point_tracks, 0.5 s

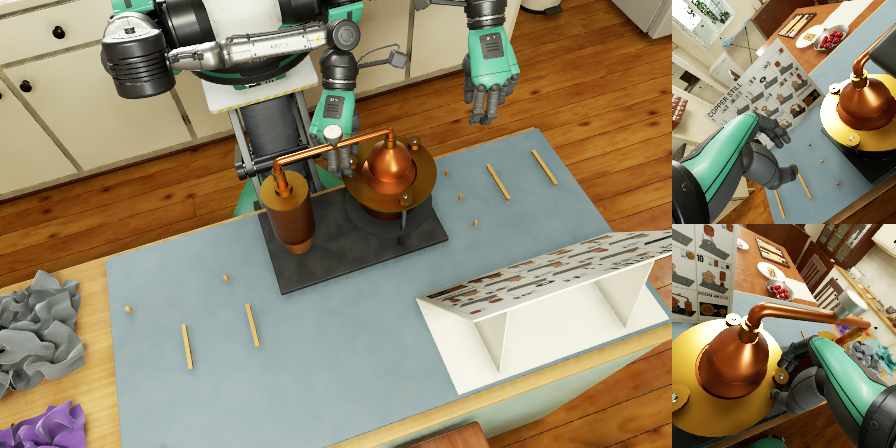R 26 -120 936, 19 55 81, -32 82 -48, 35, tips 15 22 124, 24 72 125, 6 72 125, -10 40 66, -21 39 60. L 243 -207 883, 6 51 86, -17 -84 51, 34, tips 15 -22 124, 23 -71 126, 6 -72 125, -10 -40 66, -22 -39 59. Base. Camera 929, -7 -51 -85
0: (336.9, 112.2, 0.838)
1: (353.3, 147.9, 0.949)
2: (344.3, 170.1, 0.922)
3: (0.015, 0.022, 0.124)
4: (0.024, 0.072, 0.125)
5: (0.006, 0.072, 0.125)
6: (-0.010, 0.040, 0.066)
7: (-0.021, 0.039, 0.060)
10: (485.9, 51.7, 0.780)
11: (467.8, 95.3, 0.897)
12: (477.2, 117.4, 0.869)
13: (0.015, -0.022, 0.124)
14: (0.023, -0.071, 0.126)
15: (0.006, -0.072, 0.125)
16: (-0.010, -0.040, 0.066)
17: (-0.022, -0.039, 0.059)
base: (0.000, 0.000, 0.000)

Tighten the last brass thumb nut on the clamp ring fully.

0: (336.1, 115.6, 0.835)
1: (349.4, 148.4, 0.949)
2: (348.7, 171.7, 0.921)
4: (0.024, 0.071, 0.125)
6: (-0.010, 0.040, 0.067)
7: (-0.021, 0.039, 0.059)
10: (485.8, 51.6, 0.780)
11: (467.7, 95.2, 0.897)
12: (477.2, 117.4, 0.869)
13: (0.016, -0.022, 0.124)
14: (0.024, -0.072, 0.126)
15: (0.007, -0.072, 0.125)
17: (-0.021, -0.040, 0.059)
